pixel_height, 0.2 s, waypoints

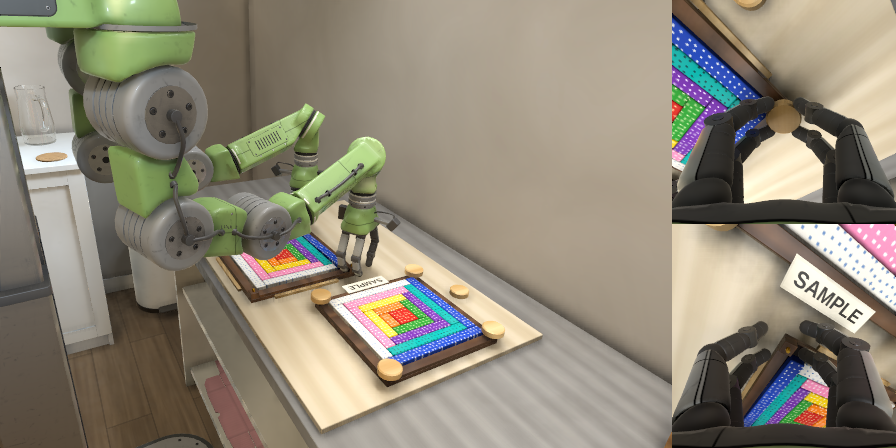R 76 552 974, 0 100 0, -47 0 -88, 34, tips 19 -25 147, 18 25 147, -18 25 147, -18 -25 147. L -58 534 1180, 0 100 0, 25 0 97, 20, tips 19 17 146, 18 -18 146, -18 -18 145, -18 17 145. Base. Camera 594, 2 42 91, 100 -5 0

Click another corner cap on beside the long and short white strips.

R355262041500500500501t500501500i500499500m500500500r500500500 L303216060500500500485t499494498i503510497m503510497r503490497
